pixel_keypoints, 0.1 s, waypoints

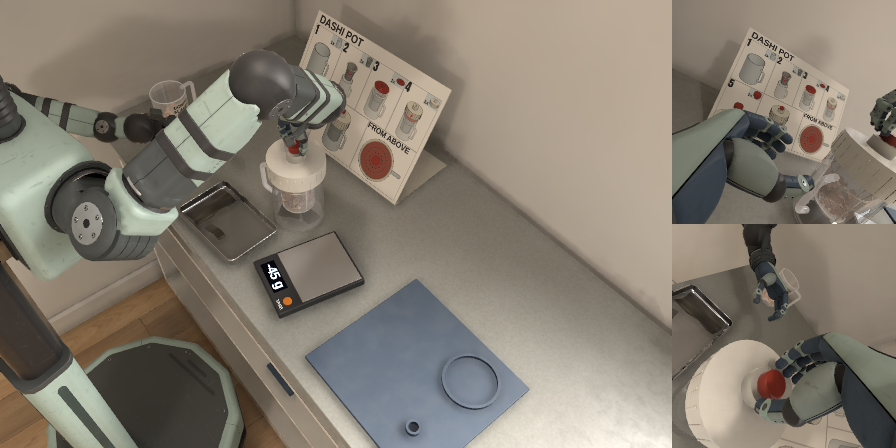R -85 -165 1281, 0 62 79, -61 -62 49, 38, tips 12 14 104, 18 65 105, 3 65 105, -10 65 102. L -239 -194 1393, 83 52 -19, -53 66 -52, 40, tips 13 -13 105, 18 -65 105, 4 -66 105, -10 -66 102. Base. Camera 1130, 0 -62 -78

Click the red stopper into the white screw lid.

R455303490467384489449359492t500500500i500501500m500501500r500500500 L352332500385382500401359500t500500500i500500500m500499500r500500500 B500500500
